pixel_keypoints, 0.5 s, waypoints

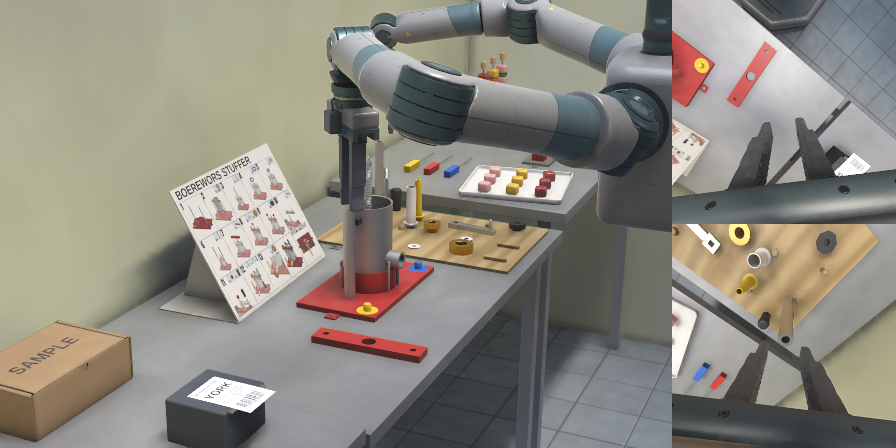R 109 -239 2723, -2 83 55, -100 3 -7, 42. L 28 -40 1863, 1 95 32, 34 30 -89, 32. Camera 884, 0 -95 -32

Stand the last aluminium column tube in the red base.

R544319505554383505529384505 L515361500
